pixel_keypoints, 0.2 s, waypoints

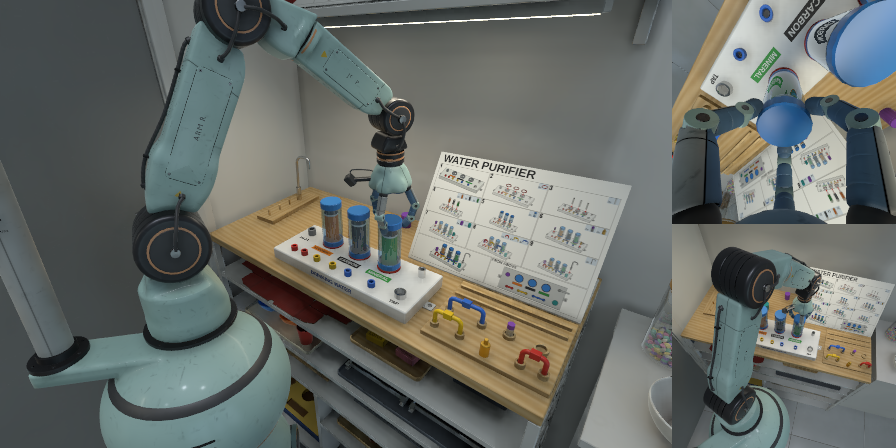R 128 -4 883, 6 87 48, 49 -45 75, 51, tips 0 -33 146, 30 16 146, -29 17 146. Base. Camera 591, -5 -88 -48

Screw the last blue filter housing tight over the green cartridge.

R553426500544501516561491486t500519493i473486487m526485488 B500500500
